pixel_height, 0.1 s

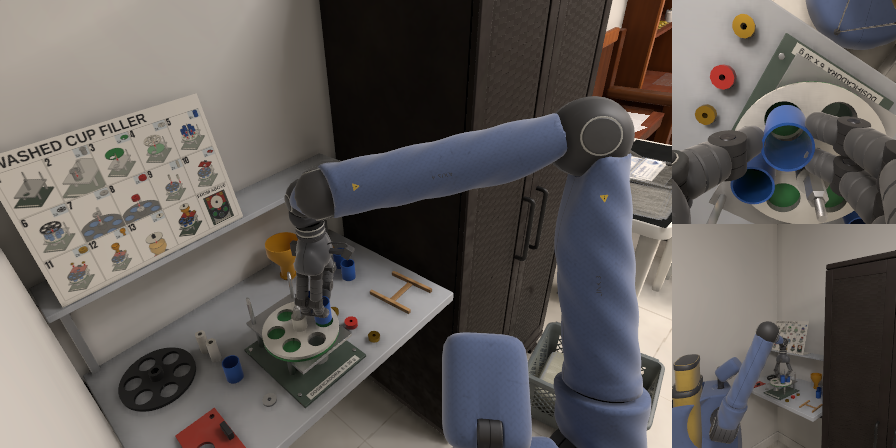R -98 679 750, 0 100 0, -33 0 -94, 29, tips 0 -26 176, 15 25 178, -15 27 178. Base. Camera 838, -5 54 84, 100 10 0

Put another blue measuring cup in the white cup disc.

R321300157500500500486t500512496i500490497m500491497 B500500500
